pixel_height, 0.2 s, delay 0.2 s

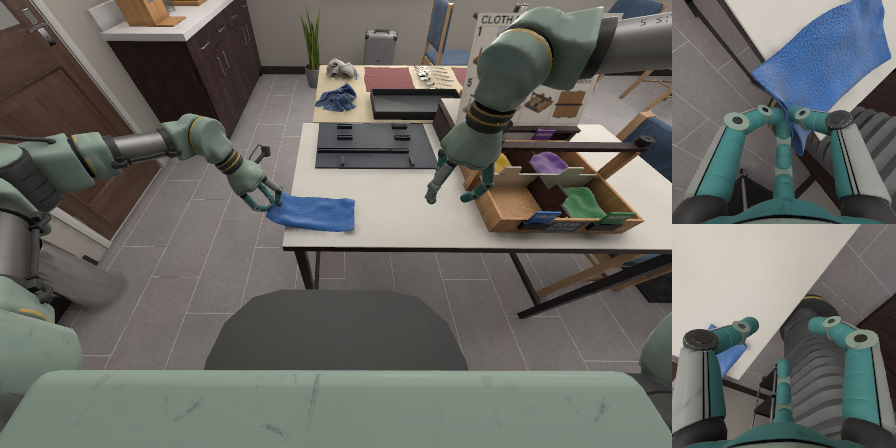R 233 347 339, -1 100 0, 8 0 -100, 64, tips 0 -41 147, 34 20 147, -35 20 147. L -175 492 423, 46 89 -3, 89 -46 -5, 0, tips 0 12 144, 6 -4 142, -5 -3 142. Base. Head 0 54. Camera 528, 0 81 58, 100 0 0

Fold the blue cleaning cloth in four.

R445189180500500500501t500501500i500500500m501500500 L266201047500500500504t500485492i482510487m516510488 B500500500
